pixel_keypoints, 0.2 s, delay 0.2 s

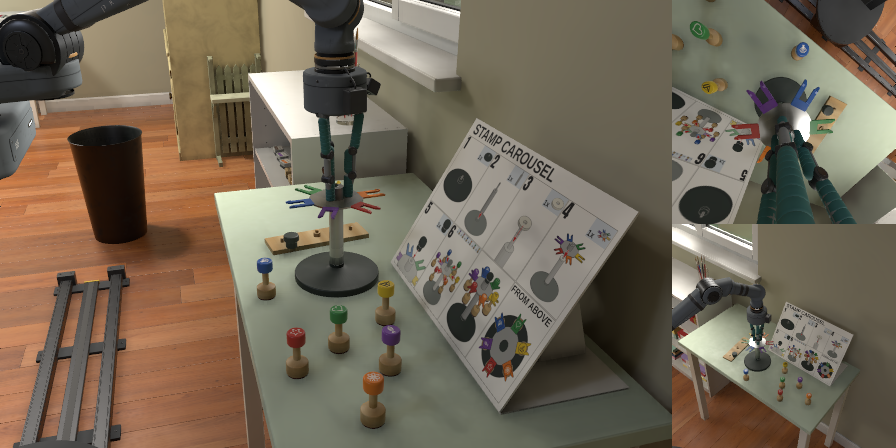R 1 -59 1090, 1 91 40, -100 1 1, 23. Camera 570, -1 -91 -42

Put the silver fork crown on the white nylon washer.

R498347502505450502494450501
